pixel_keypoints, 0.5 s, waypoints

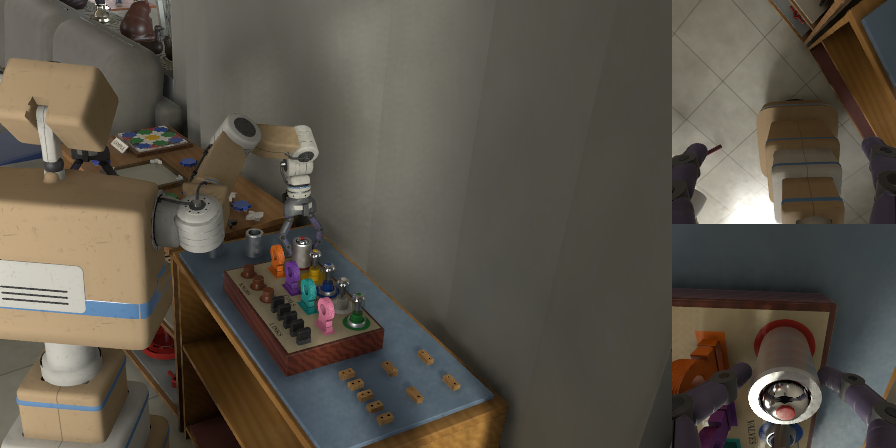R -91 65 1957, 3 95 32, 88 -18 44, 55, tips 0 -35 145, 0 36 146. L -610 -75 1865, -6 89 46, 100 8 -2, 126, tips 0 75 146, 0 -74 147. Base. Camera 1079, 6 -89 -46

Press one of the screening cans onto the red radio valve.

R468453482451519489480511491t500496500i500503500 L255388499288458500231451500 B500500500
